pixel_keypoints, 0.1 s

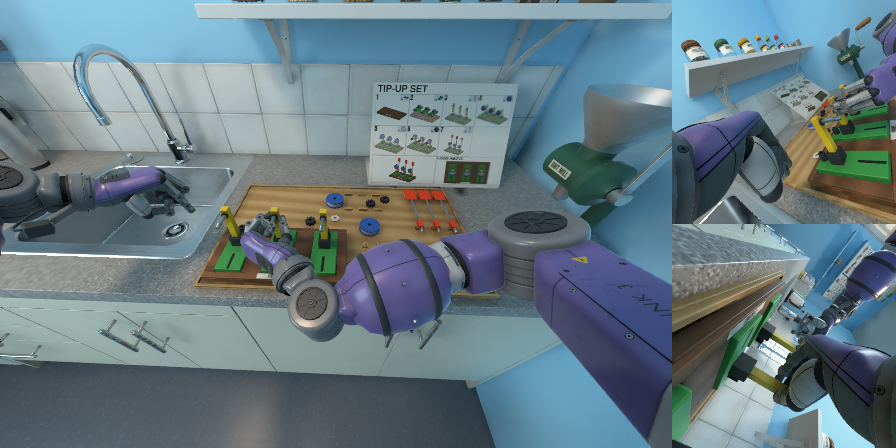R -124 -8 458, 2 -68 73, -100 -5 -1, 9, tips 15 35 124, 24 58 126, 7 59 125, -10 43 56. L -318 -33 480, 42 44 79, -64 77 -9, 0, tips 21 -44 80, 17 -48 125, 6 -43 74, -10 -40 66. Base. Head 2 44. Camera 423, 0 -72 -69

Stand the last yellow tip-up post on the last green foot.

R423565502444494501434494501t503516494i498491497m499493497r500499501 Lt500500500i500500500m500500500r500500500
